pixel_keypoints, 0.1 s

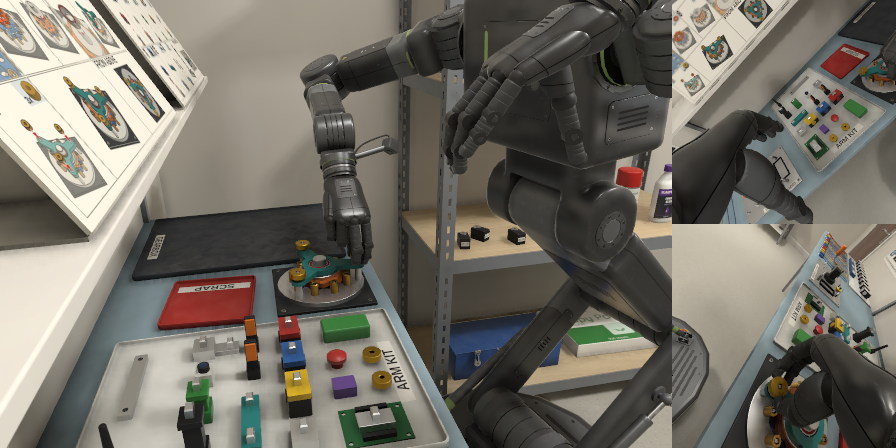R 36 54 899, 4 92 38, 17 37 -91, 15, tips 9 30 123, 26 61 125, 7 60 124, -10 41 57, -22 41 52. L 177 -68 500, 5 92 38, 100 -4 -4, 96, tips 15 12 123, 21 -106 124, 4 -106 125, -13 -107 122, -28 -104 102. Base. Camera 1185, -4 -93 -38

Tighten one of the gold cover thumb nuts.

R518448500519540493521547508t511534485i496483493m499484493r500500500l500500500 L689200500737391500618399500 B500500500
